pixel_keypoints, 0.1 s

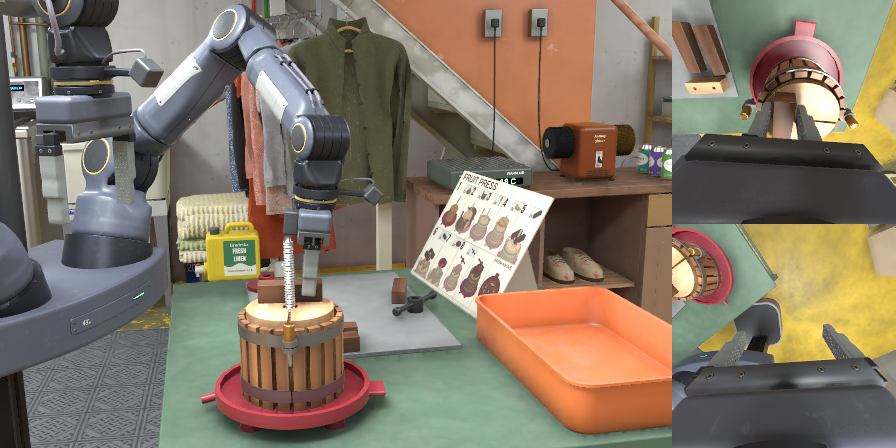R -273 -24 874, 2 98 22, -34 21 -92, 110. L -42 91 1185, -9 97 22, 5 22 -97, 37. Base. Camera 1314, -2 -98 -22

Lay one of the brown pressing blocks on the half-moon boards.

R250307500 L478473500472596498472578502 B500500500
